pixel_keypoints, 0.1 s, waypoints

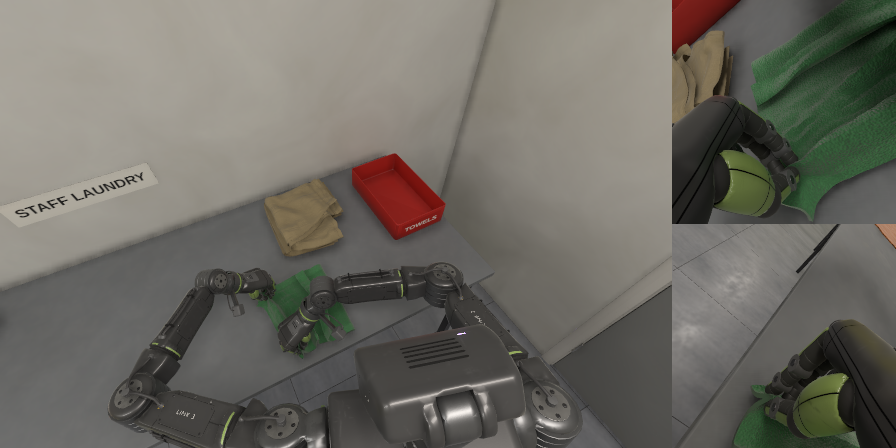R -104 350 929, 4 64 77, -84 44 -32, 0, tips 16 38 125, 22 51 126, 4 51 126, -13 47 122, -27 48 109. L -220 229 1039, 5 62 78, -80 49 -34, 0, tips 17 -44 121, 20 -59 126, 4 -54 125, -13 -52 122, -28 -53 109. Base. Camera 973, -4 -64 -77

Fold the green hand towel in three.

R455650467463674470457680469t504536482i497479490m501490495r500500500 L418569469425601472430595472t502478489i499520492m500507497r500501500l500499500 B500500500
